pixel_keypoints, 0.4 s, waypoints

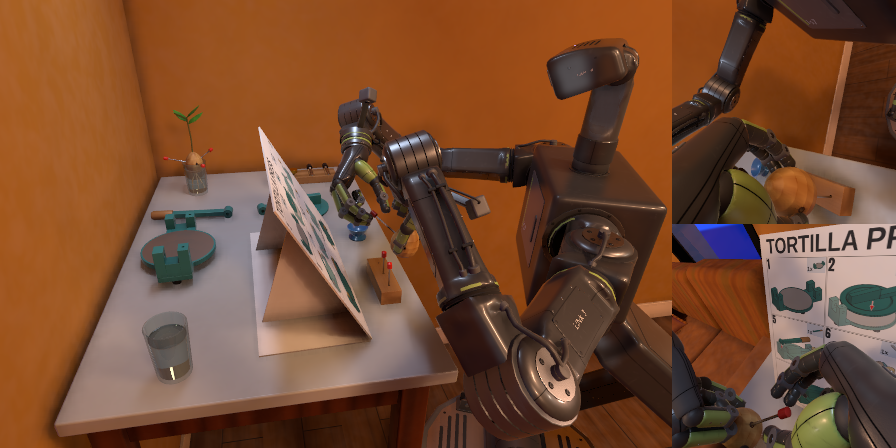R 69 -22 812, 56 78 -27, -82 46 -35, 25, tips 14 26 124, 24 67 126, 6 67 125, -10 40 63, -22 40 58. L 124 26 784, -23 75 62, -55 43 -72, 41, tips 14 -16 124, 24 -72 125, 7 -73 125, -10 -43 56, -22 -42 51. Base. Camera 547, 0 -88 -47

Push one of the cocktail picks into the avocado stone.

R497400503542467503524482505t500500500i500500500m500501500r500500502l501500501 L595437500564530507576512493t501487498i499506499m500507498r500500500l500500500 B500500500
